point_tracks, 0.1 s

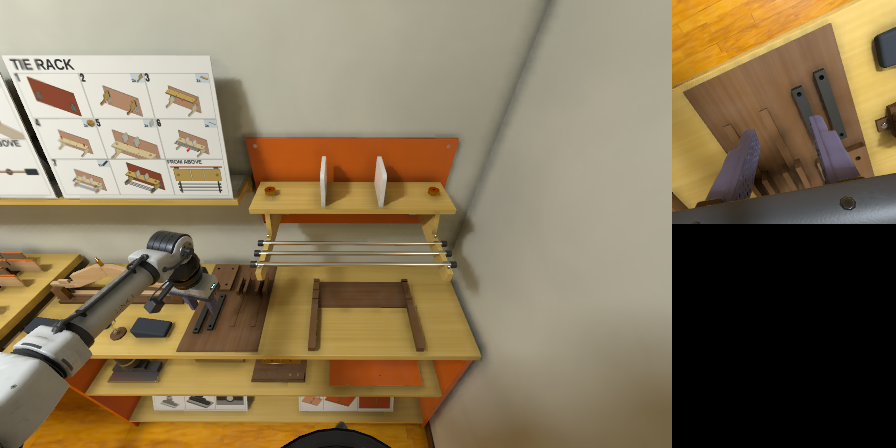R -344 215 683, -4 74 67, -98 -15 11, 45. Base. Head 0 39. Camera 729, 0 -78 -63
0: (187.2, 277.7, 0.603)
1: (214.4, 307.9, 0.680)
2: (191.3, 303.2, 0.687)
base: (0.000, 0.000, 0.000)
head: (0.000, 0.682)

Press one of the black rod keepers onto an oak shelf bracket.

0: (187.0, 280.6, 0.643)
1: (214.1, 308.3, 0.720)
2: (190.9, 306.9, 0.722)
